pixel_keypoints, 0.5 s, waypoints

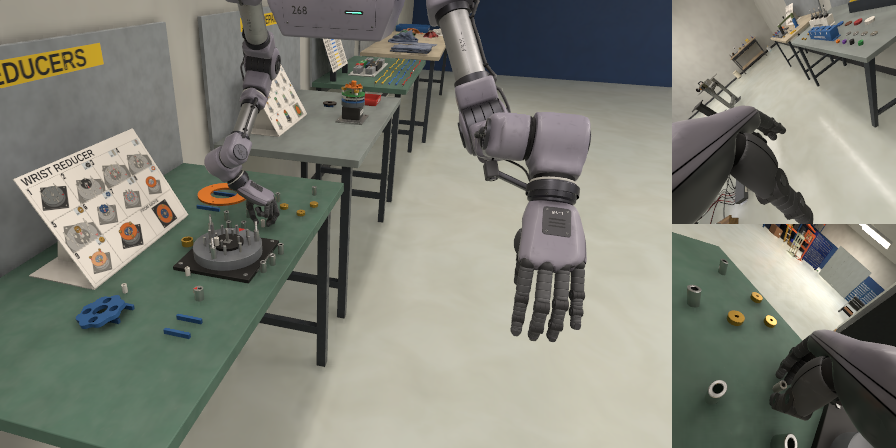R -221 -10 1469, -2 89 46, 100 -2 8, 21, tips 16 29 125, 22 64 126, 5 64 126, -11 40 66, -27 38 59. L 254 105 663, -3 89 46, 26 -44 86, 96, tips 15 12 123, 26 -105 124, 5 -106 125, -16 -106 122, -40 -102 103. Base. Camera 692, 3 -89 -46

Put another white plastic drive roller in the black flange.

R424439500421494501431493500t499505500i499494500m500494500r500500500l500500500 L703497500
